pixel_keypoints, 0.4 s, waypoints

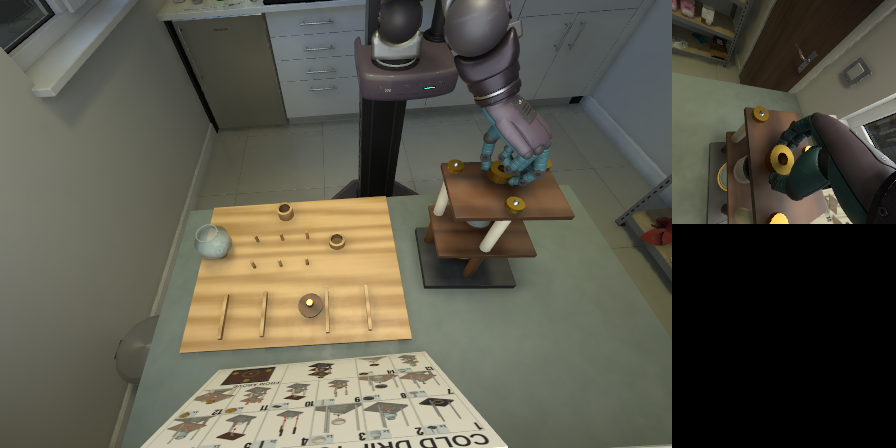R 287 -93 517, 3 59 81, 79 48 -38, 34, tips 15 21 124, 23 70 125, 6 69 125, -10 43 56, -22 42 51. Base. Camera 662, -5 -58 -82

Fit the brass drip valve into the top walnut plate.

R698328510652414503674428514t500513498i499494499m500494498r500500500l501500500 B500500500
